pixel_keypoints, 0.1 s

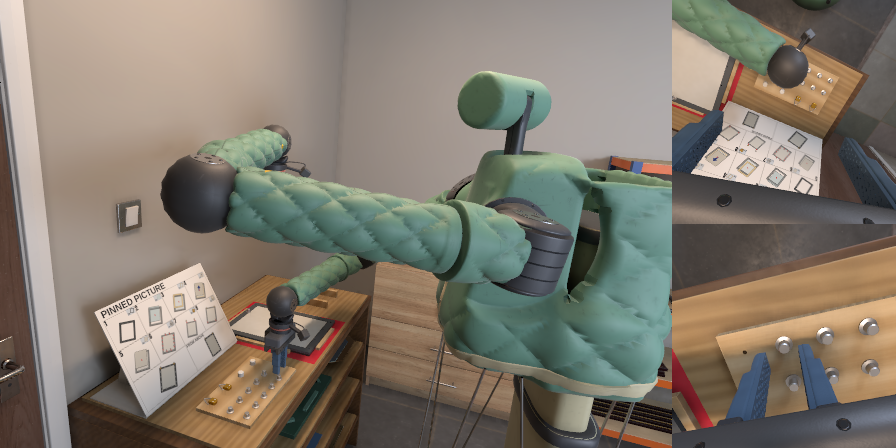R -168 422 1253, -7 97 24, -34 21 -92, 28. L -173 -12 1148, -6 97 24, -14 23 -96, 110. Base. Camera 794, 6 -97 -25

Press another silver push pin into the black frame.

R444662502 L437426500429500500442484500 B500500500
